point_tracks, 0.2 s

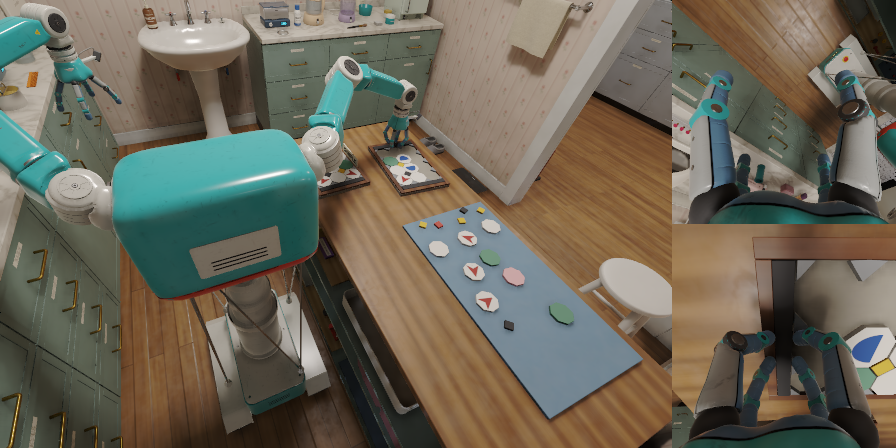R 243 -341 1331, -6 68 73, -43 64 -63, 32, tips 0 -23 123, 22 0 123, 0 22 123, -23 0 123. L -723 -352 936, -6 68 73, 91 -26 31, 126, tips 0 73 123, 73 0 123, 0 -73 123, -73 0 123. Base. Camera 768, 6 -67 -74
0: (399.1, 114.7, 1.243)
1: (395.2, 138.5, 1.347)
2: (391.3, 144.4, 1.314)
3: (0.000, -0.023, 0.123)
4: (0.022, 0.000, 0.123)
5: (0.000, 0.022, 0.123)
6: (-0.023, 0.000, 0.123)
10: (66.0, 60.2, 0.848)
11: (117.0, 99.6, 0.959)
12: (59.4, 106.8, 0.913)
13: (0.000, 0.073, 0.123)
14: (0.073, 0.000, 0.123)
15: (0.000, -0.073, 0.123)
16: (-0.073, 0.000, 0.123)
base: (0.000, 0.000, 0.000)

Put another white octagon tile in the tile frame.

0: (399.7, 112.7, 1.236)
1: (395.7, 136.7, 1.340)
2: (391.8, 142.7, 1.307)
10: (66.0, 60.2, 0.847)
11: (117.0, 99.6, 0.959)
12: (59.4, 106.8, 0.913)
